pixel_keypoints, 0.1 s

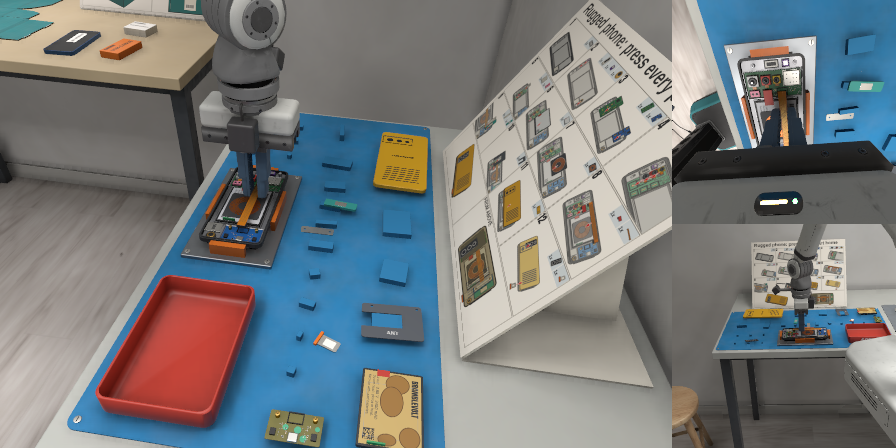R -108 -50 628, -5 77 63, 99 13 -7, 9. Camera 407, 5 -77 -64

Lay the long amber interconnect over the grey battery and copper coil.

R415320502411443501429445501
